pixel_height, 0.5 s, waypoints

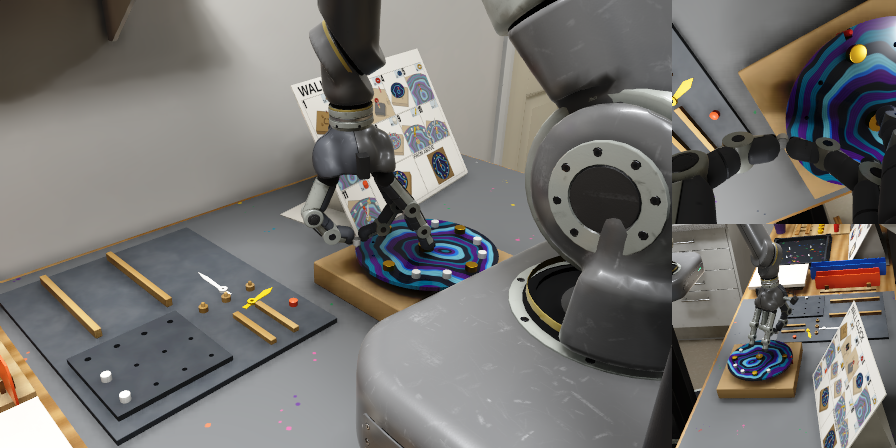R 28 426 811, 5 100 1, 98 -5 21, 5, tips 0 -16 158, 30 99 175, 0 12 160, -30 98 175. Base. Camera 529, 0 44 90, 100 1 0

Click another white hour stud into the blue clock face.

R374234100500500500495t500503498i500500500m500494497r500500500 B500500500
